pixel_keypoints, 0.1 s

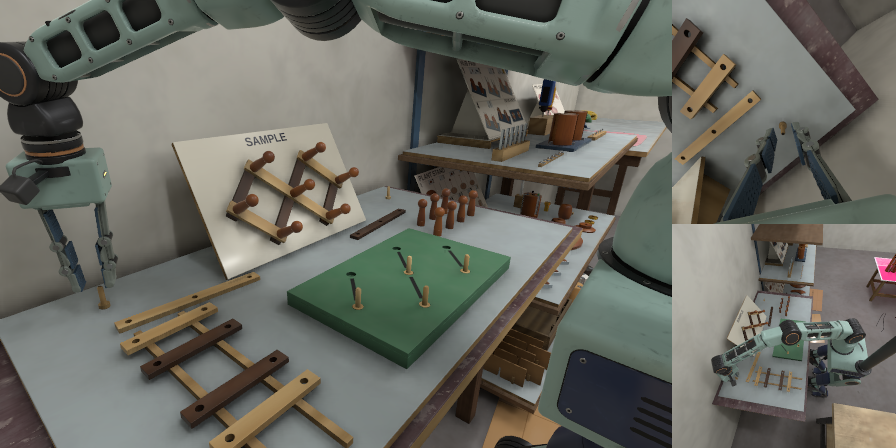R -362 75 577, -4 89 45, -95 11 -30, 29. Base. Camera 1073, 0 -93 -36

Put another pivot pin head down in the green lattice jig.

R237467505 B500500500
